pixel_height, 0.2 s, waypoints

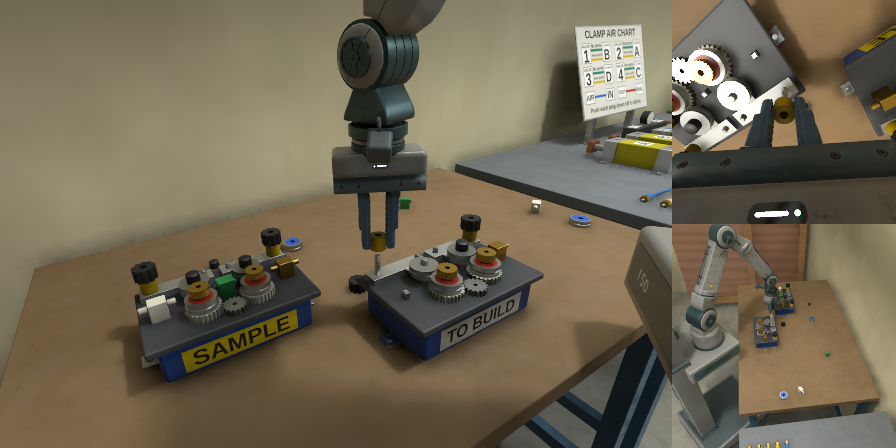R 45 233 451, 0 100 0, -100 0 -1, 21. Base. Camera 359, -2 42 91, 100 5 0

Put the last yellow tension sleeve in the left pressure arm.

R377239123500500500479 B500500500
